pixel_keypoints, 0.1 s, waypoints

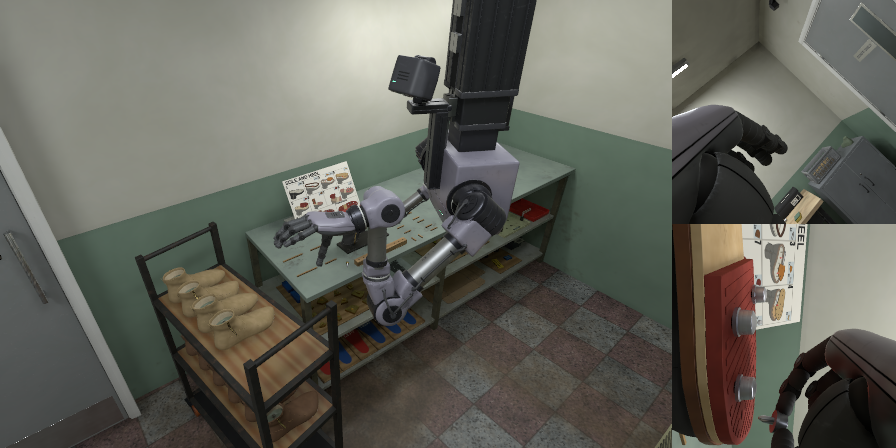R 238 -118 2058, 53 5 85, -67 -59 45, 2, tips 15 33 108, 22 56 110, 5 44 65, -12 42 58, -28 39 52. L -84 62 949, -58 79 20, 79 48 39, 96, tips 15 12 123, 26 -105 124, 5 -106 125, -16 -106 122, -40 -102 103. Base. Camera 1232, -3 -84 -54

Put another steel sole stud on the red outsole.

R535462502547467503545465500t501504499i500497498m500500500r500500500l500500500 L493476499483554500442521500 B500500500
